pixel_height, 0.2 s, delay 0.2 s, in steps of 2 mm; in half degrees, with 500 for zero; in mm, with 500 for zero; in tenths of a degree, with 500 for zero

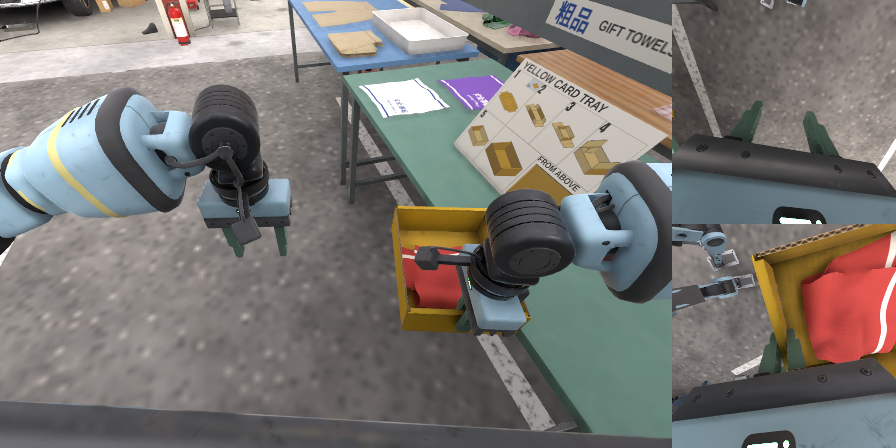R 198 449 202, 0 100 0, 5 0 100, 9. L -118 382 291, 0 100 -1, -100 0 -4, 58. Base. Camera 1396, 0 75 67, 100 0 0

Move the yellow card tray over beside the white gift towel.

R462318473500500500498 L260247507 B586567466
